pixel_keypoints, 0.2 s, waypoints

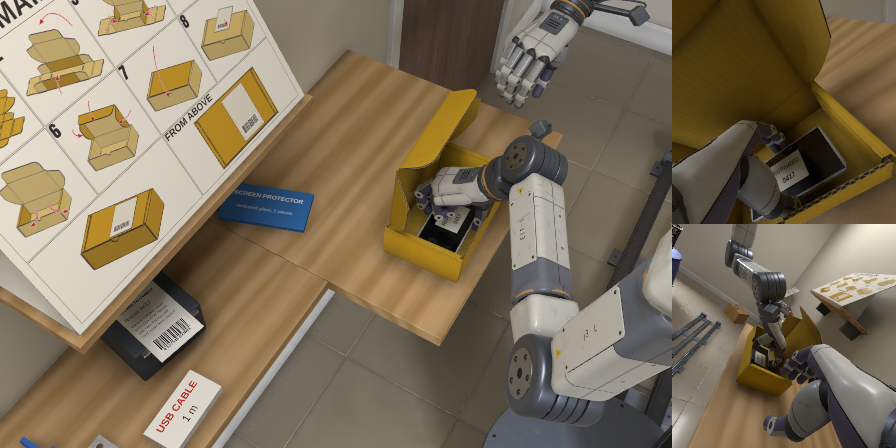R 323 -217 1247, -25 79 57, -63 31 -71, 60, tips 15 9 124, 21 84 126, 4 85 126, -12 85 121, -27 87 110. L 195 -17 1238, 0 60 80, 88 39 -28, 68, tips 15 -4 124, 24 -86 125, 6 -87 125, -10 -43 56, -22 -42 51. Base. Camera 1809, 0 -61 -79

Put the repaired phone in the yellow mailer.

R719207500700300501677313498t500500500i500500500m500500500r500501500l500499500 L624413499641500499590468500t500503500i500496500m500496500r500501500l500500500 B500500500
